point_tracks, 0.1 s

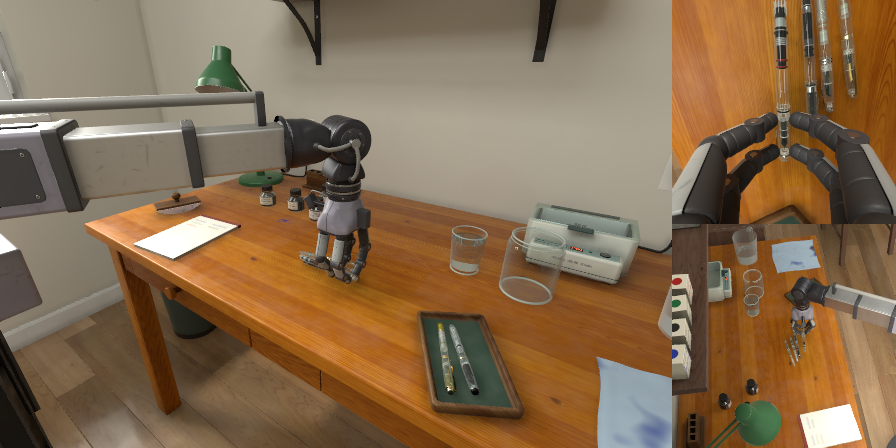R 14 88 660, 1 91 41, 63 -32 71, 10, tips 18 -13 146, 18 13 146, -18 13 146, -18 -12 146. Camera 392, -1 -91 -41
0: (342.6, 210.9, 0.610)
1: (337.7, 273.0, 0.649)
2: (347.4, 266.4, 0.670)
3: (0.018, -0.013, 0.146)
4: (0.018, 0.013, 0.146)
5: (-0.018, 0.013, 0.146)
6: (-0.018, -0.012, 0.146)

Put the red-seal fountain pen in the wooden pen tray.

0: (342.5, 205.0, 0.606)
1: (339.1, 266.9, 0.648)
2: (345.9, 262.4, 0.662)
3: (0.018, -0.008, 0.145)
4: (0.018, 0.007, 0.144)
5: (-0.018, 0.005, 0.143)
6: (-0.018, -0.005, 0.143)
